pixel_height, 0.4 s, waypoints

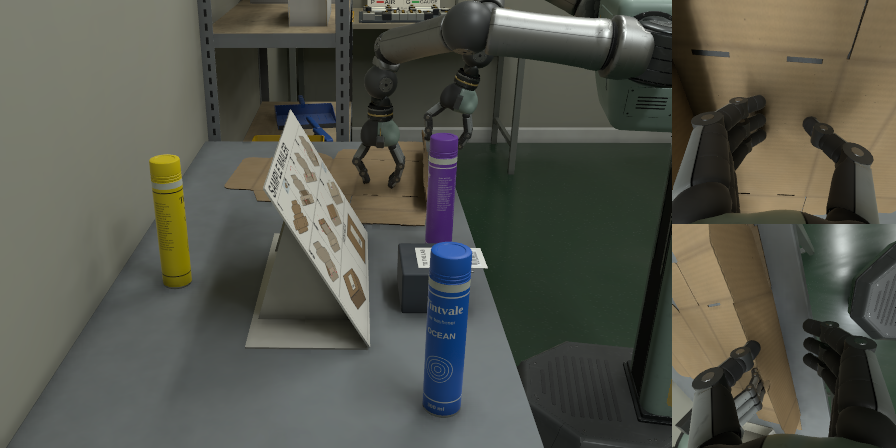R 266 543 1750, -30 95 8, 92 31 -23, 50, tips 0 -37 146, 23 30 147, 0 31 147, -23 30 146. L 101 602 1635, 0 100 0, -99 0 13, 43, tips 0 32 144, 23 -29 146, 0 -29 147, -23 -28 147. Base. Camera 624, 0 40 91, 100 1 0

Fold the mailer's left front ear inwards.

R421124117495506482496t500505500i500499499m500500500r500500500 L385156091501505510502t500501500i500499500m500499500r500498500 B500500500
